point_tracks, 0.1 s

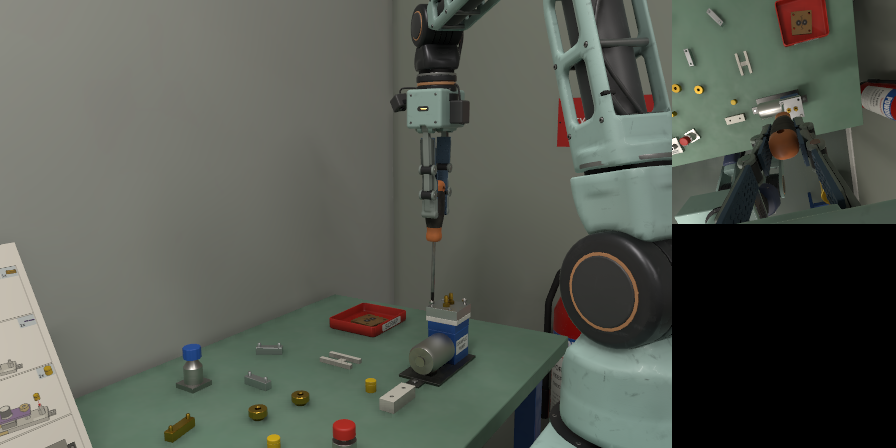R 164 -35 983, 2 99 16, 57 -14 81, 30. Base. Camera 402, -2 -99 -16
0: (435.1, 128.3, 0.964)
1: (427.9, 203.9, 0.963)
2: (441.1, 200.3, 1.004)
base: (0.000, 0.000, 0.000)

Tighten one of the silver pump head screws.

0: (434.4, 128.0, 0.967)
1: (435.0, 203.1, 0.966)
2: (433.0, 199.9, 1.006)
